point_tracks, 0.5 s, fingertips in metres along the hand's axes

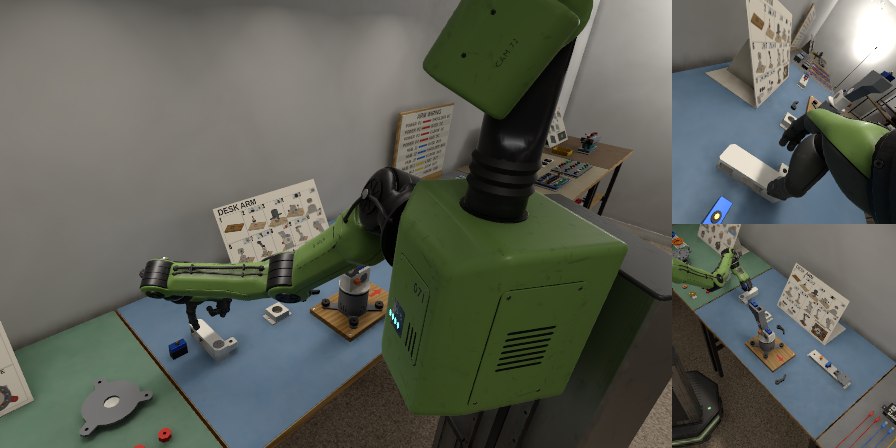R -328 242 1054, -4 86 51, 67 -35 65, 55, tips 15 12 125, 24 82 126, 6 82 125, -10 40 66. Base. Camera 826, 6 -88 -46
0: (202.1, 280.2, 0.993)
1: (194.7, 324.5, 1.029)
2: (220.4, 309.9, 1.078)
3 thumb: (0.015, 0.012, 0.125)
4 index: (0.024, 0.082, 0.126)
5 middle: (0.006, 0.082, 0.125)
6 ring: (-0.010, 0.040, 0.066)
base: (0.000, 0.000, 0.000)

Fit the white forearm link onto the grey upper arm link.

0: (203.9, 290.0, 1.012)
1: (195.7, 333.6, 1.045)
2: (221.3, 319.5, 1.094)
3 thumb: (0.015, 0.011, 0.125)
4 index: (0.023, 0.082, 0.126)
